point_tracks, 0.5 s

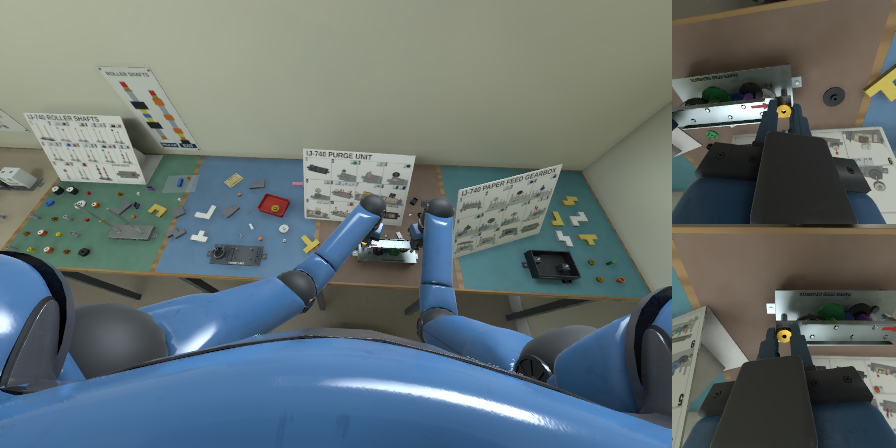R 293 72 889, 0 50 87, -99 12 -6, 20. L 105 62 894, 0 49 87, -94 -31 17, 20. Base. Camera 1726, 0 -50 -87
0: (426.3, 226.8, 0.785)
1: (421.1, 242.2, 0.890)
2: (410.3, 243.5, 0.888)
10: (367.6, 223.9, 0.790)
11: (358.5, 238.2, 0.898)
12: (369.1, 241.7, 0.891)
base: (0.000, 0.000, 0.000)

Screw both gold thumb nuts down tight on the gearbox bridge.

0: (426.4, 226.7, 0.784)
1: (418.5, 242.6, 0.889)
2: (413.0, 242.8, 0.888)
10: (367.6, 224.0, 0.789)
11: (361.3, 239.0, 0.895)
12: (366.4, 241.2, 0.891)
